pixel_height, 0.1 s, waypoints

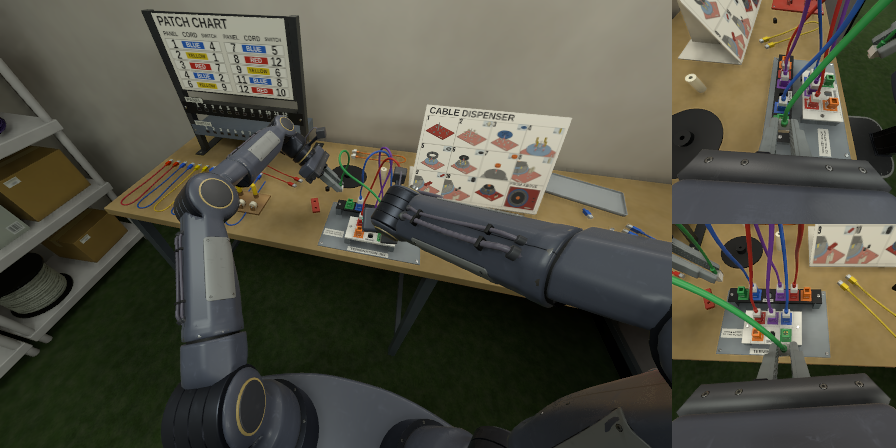R 121 449 411, 10 79 60, 99 -3 -13, 16. L 6 480 610, 72 67 -17, -23 0 -97, 16. Base. Camera 593, 0 73 68, 100 0 0

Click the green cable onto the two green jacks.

R384225143503508502484 L340187106501495501484 B500499500
